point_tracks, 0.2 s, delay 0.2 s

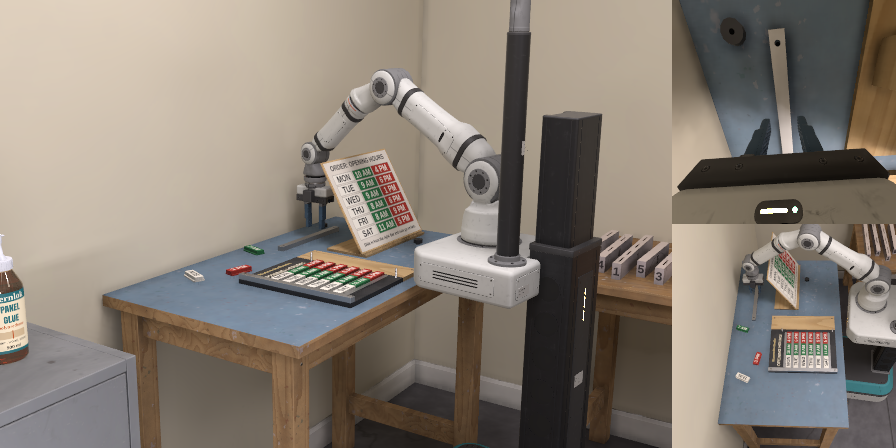R -64 0 2639, 0 97 24, 83 13 -54, 38. Base. Camera 669, 0 -97 -24
0: (314.2, 185.1, 2.610)
1: (306.7, 221.8, 2.654)
2: (322.0, 224.3, 2.623)
base: (0.000, 0.000, 0.000)

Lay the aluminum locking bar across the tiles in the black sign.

0: (314.2, 192.5, 2.615)
1: (306.7, 228.9, 2.659)
2: (322.0, 231.5, 2.628)
